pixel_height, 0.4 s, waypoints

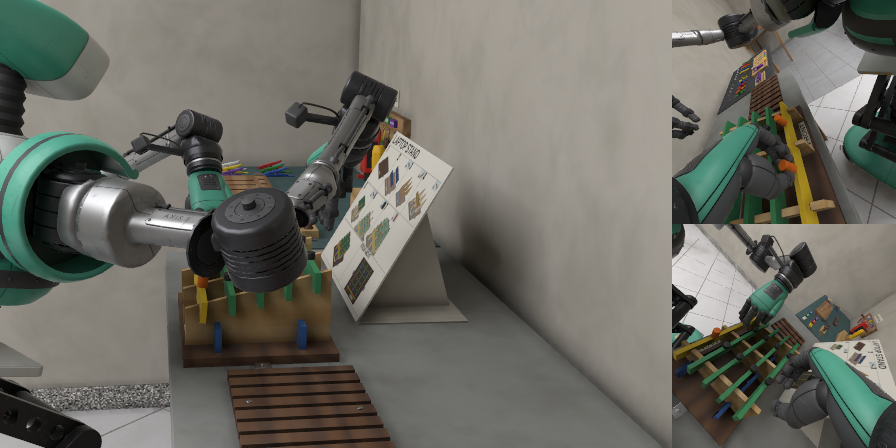R -9 332 1438, -1 100 0, -42 0 91, 22, tips 15 28 125, 23 65 125, 6 65 125, -10 41 66, -22 39 60. L -208 424 1540, -3 100 -1, -35 0 94, 7, tips 14 -36 124, 24 -59 125, 6 -57 125, -10 -43 56, -22 -42 51. Base. Camera 531, 1 23 97, 100 -3 0

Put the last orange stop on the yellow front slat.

R322217199500500500501t500500500i500499500r500500500l500500500 L198255106500500500493t502490497i498507498m500504497r500500500l500500500
